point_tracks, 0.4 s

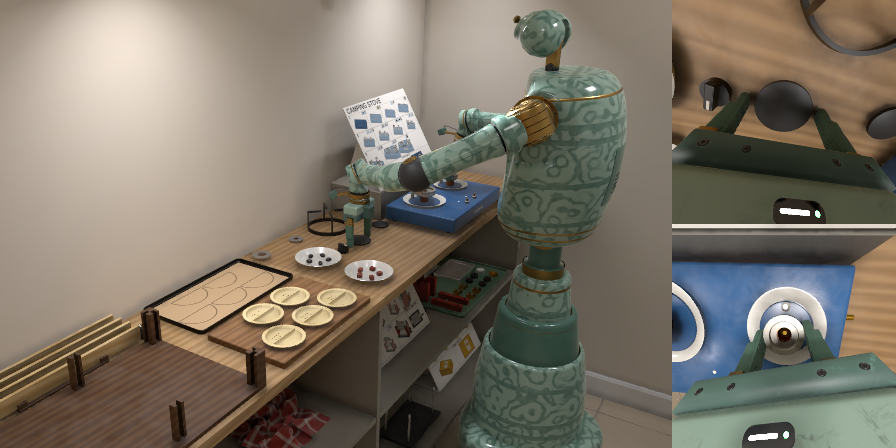R 410 -177 2482, -26 87 43, 31 -34 88, 50. L 71 44 2152, 0 93 37, 54 -31 78, 91. Base. Camera 1706, 0 -93 -37
0: (460.8, 142.8, 2.431)
1: (447.8, 176.2, 2.451)
2: (451.1, 170.7, 2.513)
10: (358.3, 200.6, 2.108)
11: (367.0, 231.4, 2.195)
12: (348.4, 243.0, 2.108)
base: (0.000, 0.000, 0.000)

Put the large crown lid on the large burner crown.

0: (460.9, 142.9, 2.431)
1: (448.1, 176.0, 2.455)
2: (451.0, 171.2, 2.509)
10: (358.6, 200.5, 2.107)
11: (364.8, 232.6, 2.185)
12: (350.6, 241.4, 2.118)
